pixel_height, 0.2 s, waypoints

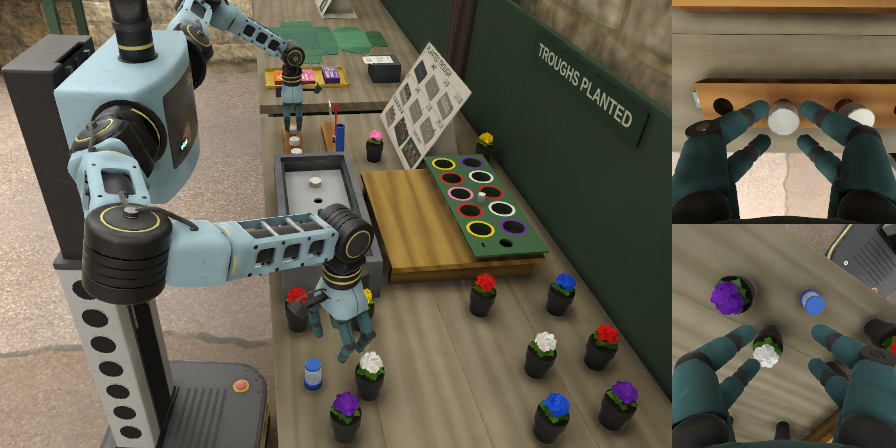R 21 710 657, 0 100 0, -61 0 80, 48, tips 19 -33 131, 19 32 131, -19 32 131, -19 -32 131. L -117 787 1619, 0 100 0, 13 0 -99, 26, tips 19 21 131, 19 -21 131, -19 -21 131, -19 21 131. Base. Camera 862, 1 59 81, 100 -2 0

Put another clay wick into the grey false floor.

R338337153500500500501t500500500i500501501m500501501r500499501 L292127062500500500492t500496500i500505500m500505500r500495500 B500500500
